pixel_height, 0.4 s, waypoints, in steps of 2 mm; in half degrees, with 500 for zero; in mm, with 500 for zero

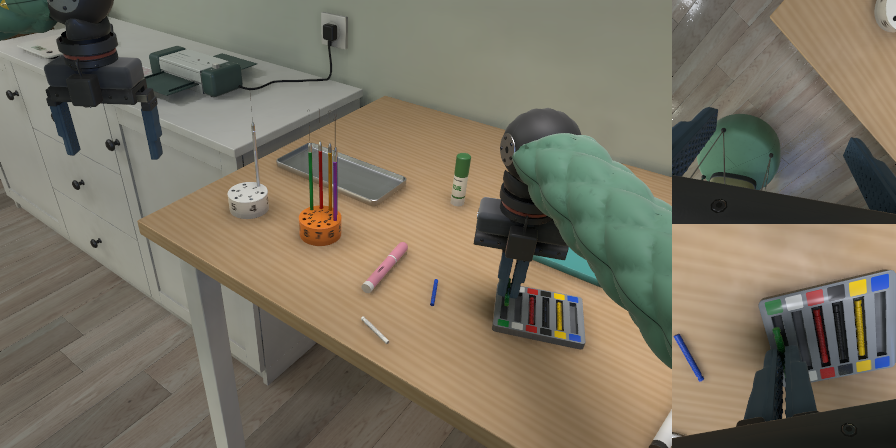R 234 494 575, 0 100 0, 95 0 -30, 5. L -310 348 700, 0 100 0, 99 0 -10, 110. Camera 1338, 0 56 83, 100 0 0

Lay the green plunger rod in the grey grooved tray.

R506292415500500500495 L113146495500500500500
